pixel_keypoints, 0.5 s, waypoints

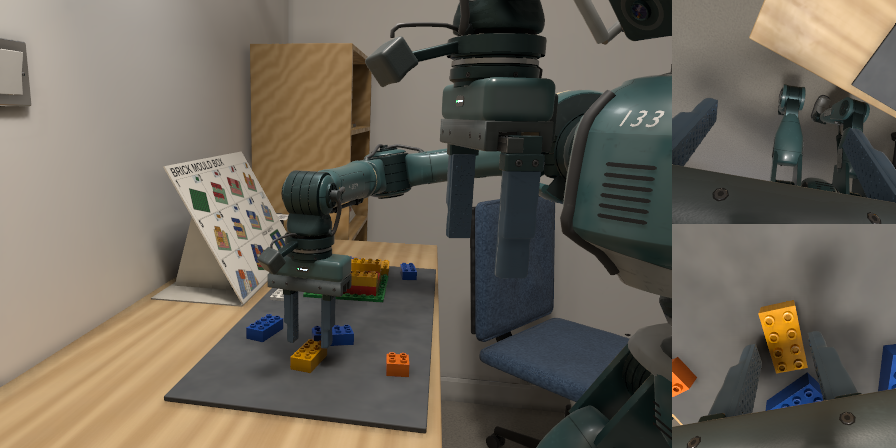R -38 162 788, -1 98 20, -94 -8 34, 42. L 115 12 428, -2 98 20, -8 -20 98, 110. Base. Camera 368, 2 -98 -20

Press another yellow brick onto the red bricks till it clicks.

R473566507493688506453678506 L655289500 B500500500
